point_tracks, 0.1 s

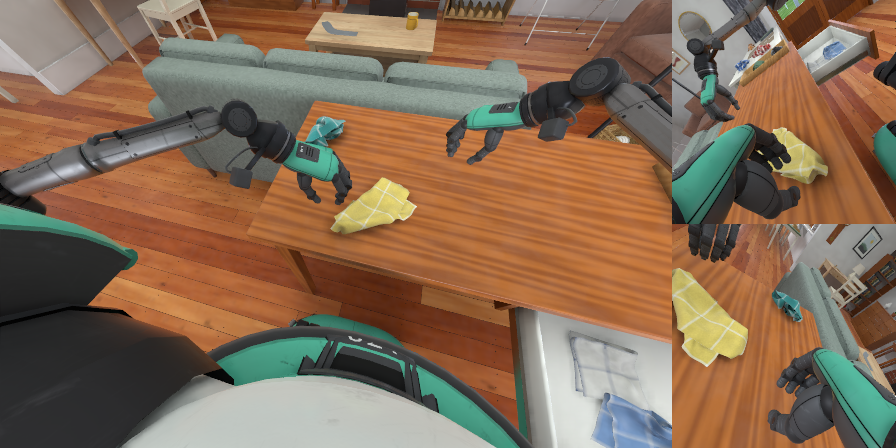R 298 -163 529, 0 46 89, -79 -54 28, 30, tips 15 24 124, 21 69 125, 4 69 125, -12 70 122, -27 72 109. L -19 -56 487, 15 50 86, -99 1 17, 31, tips 15 -24 125, 21 -70 125, 4 -69 125, -12 -70 121, -27 -72 109. Base. Head 15 54. Camera 1277, -3 -49 -87
0: (493.0, 106.9, 0.422)
1: (471.5, 158.7, 0.522)
2: (451.3, 149.1, 0.536)
3: (0.015, 0.024, 0.124)
4: (0.021, 0.069, 0.125)
5: (0.004, 0.069, 0.125)
6: (-0.012, 0.070, 0.122)
7: (-0.027, 0.072, 0.109)
10: (313.8, 155.7, 0.385)
11: (315.2, 197.6, 0.492)
12: (338.0, 196.9, 0.483)
13: (0.015, -0.024, 0.125)
14: (0.021, -0.070, 0.125)
15: (0.004, -0.069, 0.125)
16: (-0.012, -0.070, 0.121)
17: (-0.027, -0.072, 0.109)
base: (0.000, 0.000, 0.000)
head: (0.263, 0.942)

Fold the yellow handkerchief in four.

0: (493.0, 106.9, 0.423)
1: (471.5, 158.6, 0.522)
2: (451.4, 149.1, 0.536)
5: (0.004, 0.070, 0.125)
7: (-0.027, 0.073, 0.109)
10: (309.5, 153.0, 0.384)
11: (311.3, 196.1, 0.490)
12: (334.3, 193.0, 0.486)
13: (0.015, -0.023, 0.124)
